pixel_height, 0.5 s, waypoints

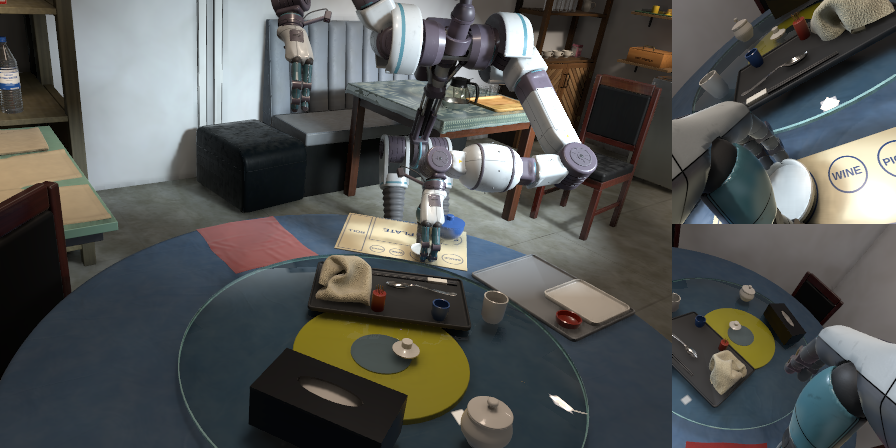R -63 351 1457, 0 100 0, 16 0 -99, 119, tips 21 -14 152, 30 130 154, 6 130 155. L 325 765 1490, -1 100 0, -6 0 100, 71, tips 22 -11 153, 30 -103 154, 6 -103 154. Base. Camera 794, 4 43 90, 100 -9 0

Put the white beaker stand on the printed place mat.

R297096442 L422248026500500500485t501489500i500507500m500504500 B500500500
